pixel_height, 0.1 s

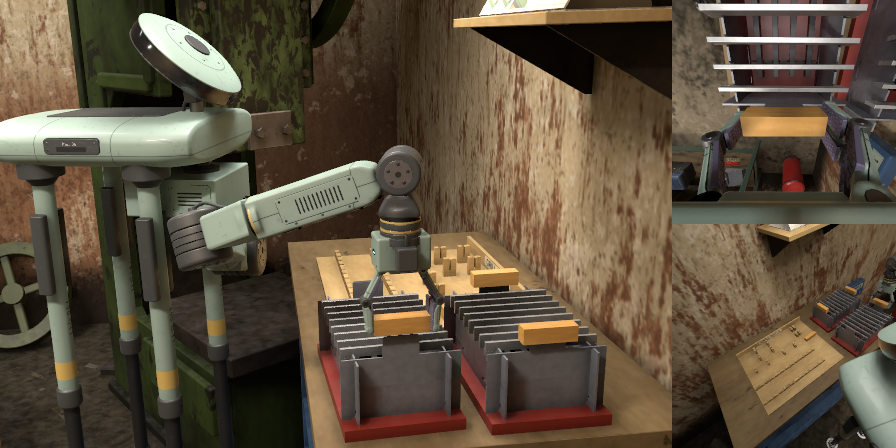R 90 448 1062, 0 100 0, 99 0 15, 89. Base. Camera 630, -1 26 97, 100 3 0

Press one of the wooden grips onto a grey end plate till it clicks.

R400323180501501500491 B500500500
